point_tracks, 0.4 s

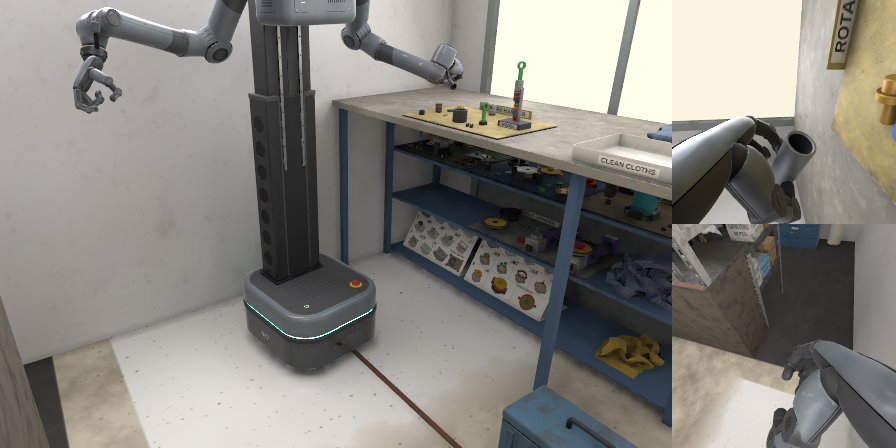R -604 -308 1324, 61 79 11, -76 61 -23, 22, tips 17 19 107, 26 73 109, 6 44 75, -13 40 66. L 429 -562 1982, -25 26 93, -87 35 -33, 16, tips 18 -23 108, 26 -67 110, 6 -45 63, -14 -43 56. Base. Camera 1242, -2 -92 -40
0: (75.2, 68.5, 1.311)
1: (112.3, 101.5, 1.329)
2: (98.5, 110.4, 1.319)
3: (0.017, 0.019, 0.107)
4: (0.026, 0.073, 0.109)
5: (0.006, 0.044, 0.075)
6: (-0.013, 0.040, 0.066)
10: (458.5, 63.3, 1.870)
11: (440.2, 81.3, 1.976)
12: (447.5, 79.0, 1.988)
13: (0.018, -0.023, 0.108)
14: (0.026, -0.067, 0.110)
15: (0.006, -0.045, 0.063)
16: (-0.014, -0.043, 0.056)
base: (0.000, 0.000, 0.000)

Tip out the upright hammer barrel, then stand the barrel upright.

0: (74.9, 68.8, 1.311)
1: (112.1, 101.7, 1.329)
2: (98.1, 110.8, 1.319)
3: (0.017, 0.018, 0.107)
10: (456.5, 52.6, 1.836)
11: (443.9, 77.7, 1.936)
12: (448.3, 76.6, 1.942)
13: (0.022, -0.046, 0.099)
14: (0.024, -0.043, 0.095)
16: (-0.013, -0.042, 0.057)
